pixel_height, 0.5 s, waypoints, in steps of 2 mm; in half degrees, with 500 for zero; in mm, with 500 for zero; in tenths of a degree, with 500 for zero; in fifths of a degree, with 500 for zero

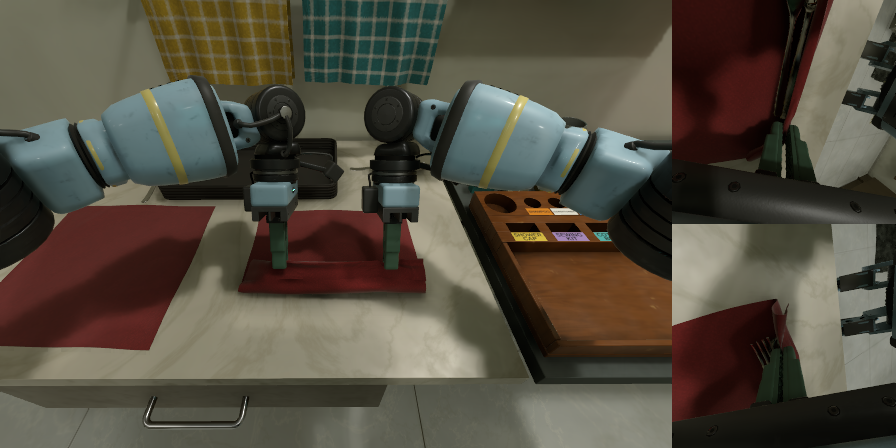R 84 353 276, 1 86 -51, 0 -51 -86, 2. L -86 353 278, 0 86 -50, 1 -50 -86, 6. Base. Head 0 45. Camera 1207, 0 71 71, 100 0 0

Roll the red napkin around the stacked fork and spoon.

R386250423491500500498 L282249423491500500498 B500500500
